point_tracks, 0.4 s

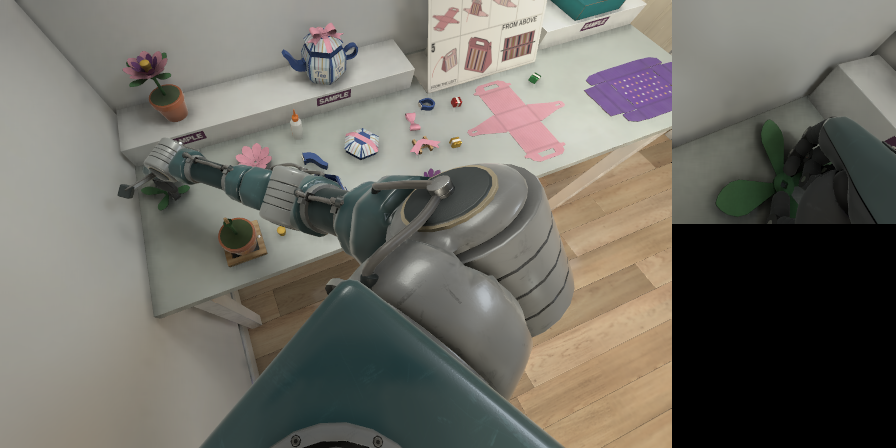R -458 -86 811, -8 50 86, -78 -57 26, 8, tips 17 30 106, 18 63 108, 6 44 69, -10 40 61, -21 39 56. Base. Head -50 65. Camera 695, 0 -42 -91
0: (148.1, 161.9, 0.707)
1: (171.8, 194.4, 0.807)
2: (165.4, 188.9, 0.814)
3: (0.017, 0.030, 0.106)
4: (0.018, 0.063, 0.108)
5: (0.006, 0.044, 0.069)
6: (-0.010, 0.040, 0.061)
7: (-0.021, 0.039, 0.056)
base: (0.000, 0.000, 0.000)
head: (-0.870, 1.134)

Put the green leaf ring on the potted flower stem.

0: (146.4, 160.1, 0.702)
1: (170.2, 192.7, 0.802)
2: (164.3, 187.7, 0.809)
3: (0.017, 0.032, 0.105)
4: (0.018, 0.060, 0.107)
5: (0.006, 0.044, 0.068)
6: (-0.010, 0.041, 0.060)
7: (-0.021, 0.041, 0.054)
